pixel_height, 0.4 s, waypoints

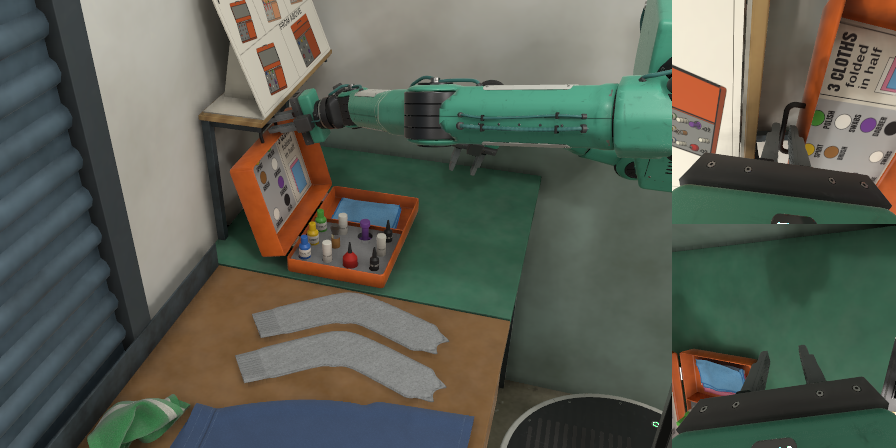R 288 889 1573, -21 95 23, 97 23 -9, 43. L -162 720 1489, -90 31 31, 29 95 -11, 13. Base. Camera 999, -2 55 83, 100 3 0

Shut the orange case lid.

L264125273500500501500 B500500500
